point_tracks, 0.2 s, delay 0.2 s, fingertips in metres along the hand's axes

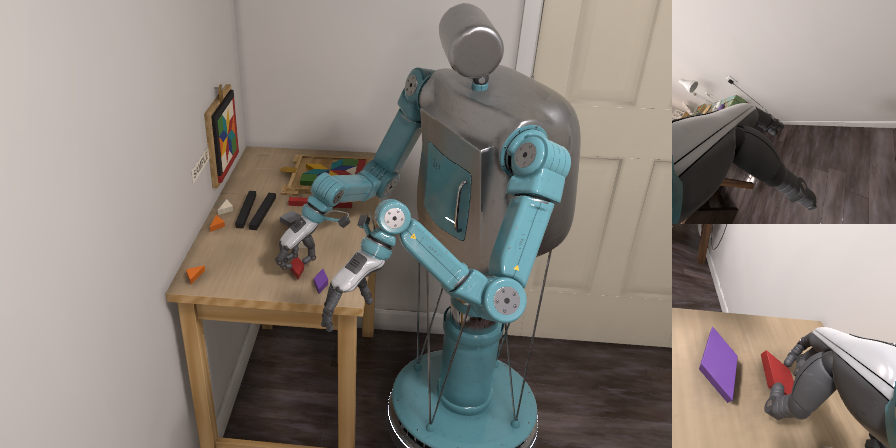R -103 112 1788, 1 85 53, -88 25 -39, 18, tips 17 23 107, 18 68 108, 6 43 68. L 25 181 1426, 1 85 53, 76 -35 55, 96, tips 15 12 123, 21 -106 124, 4 -106 125. Base. Camera 1052, 0 -85 -53
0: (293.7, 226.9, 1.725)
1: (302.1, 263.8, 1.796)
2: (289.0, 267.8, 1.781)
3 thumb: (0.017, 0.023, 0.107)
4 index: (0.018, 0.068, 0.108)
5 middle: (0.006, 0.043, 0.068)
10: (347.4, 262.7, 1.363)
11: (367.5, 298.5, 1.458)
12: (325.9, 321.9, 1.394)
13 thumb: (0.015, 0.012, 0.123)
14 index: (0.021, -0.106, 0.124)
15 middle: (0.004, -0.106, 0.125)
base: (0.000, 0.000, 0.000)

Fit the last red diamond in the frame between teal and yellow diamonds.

0: (293.1, 210.7, 1.700)
1: (299.0, 249.6, 1.767)
2: (290.9, 252.0, 1.758)
3 thumb: (0.018, 0.034, 0.103)
4 index: (0.019, 0.057, 0.103)
5 middle: (0.007, 0.043, 0.064)
10: (347.4, 262.6, 1.363)
11: (367.5, 298.5, 1.458)
12: (326.0, 321.8, 1.394)
